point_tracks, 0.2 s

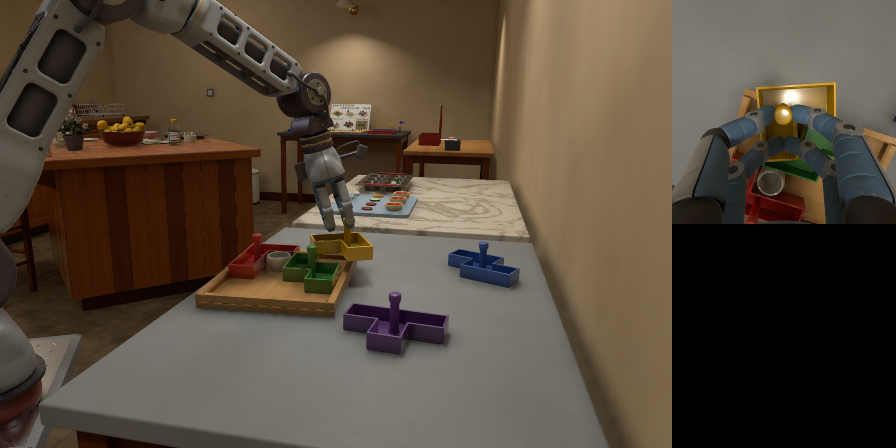R 6 -2 1078, 26 93 27, 18 23 -96, 13, tips 19 -15 146, 18 14 146, -18 5 142, -18 -5 142. Camera 360, 0 -97 -23
0: (321.6, 163.1, 1.046)
1: (336.3, 220.0, 1.094)
2: (339.4, 223.9, 1.063)
3: (0.019, -0.015, 0.146)
4: (0.018, 0.014, 0.146)
5: (-0.018, 0.005, 0.142)
6: (-0.018, -0.005, 0.142)

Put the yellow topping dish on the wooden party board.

0: (313.8, 161.6, 1.067)
1: (330.3, 218.8, 1.104)
2: (330.2, 221.1, 1.085)
3: (0.019, 0.002, 0.139)
4: (0.018, -0.010, 0.134)
5: (-0.018, -0.008, 0.135)
6: (-0.018, 0.008, 0.135)
